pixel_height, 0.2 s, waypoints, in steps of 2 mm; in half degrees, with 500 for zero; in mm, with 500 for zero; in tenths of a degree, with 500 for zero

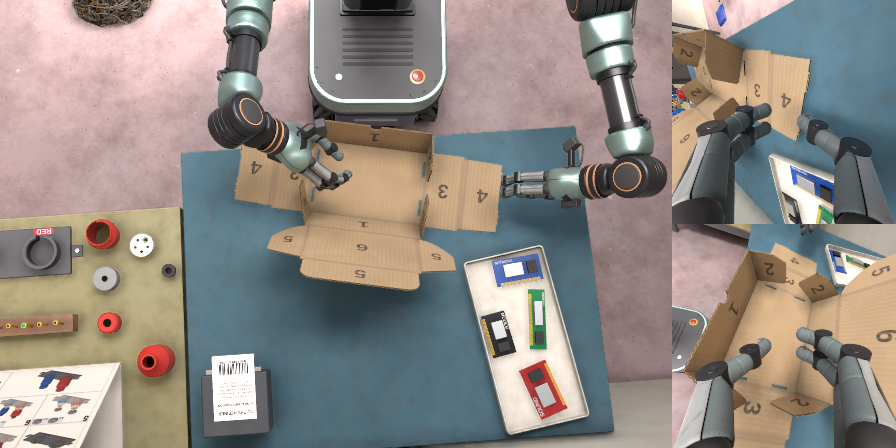R 3 1183 289, 69 71 -13, 15 -32 -94, 27, tips 0 -23 146, 12 22 147, -12 21 146. L 338 1233 252, -64 77 6, 77 64 -6, 28, tips 0 23 146, 12 -22 147, -12 -22 147. Base. Camera 2161, 0 99 15, 100 0 0

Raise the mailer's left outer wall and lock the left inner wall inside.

R359176484490494504501t500499500i500500500m500500500 L514190464t500500500i500500500m500500500 B500500500
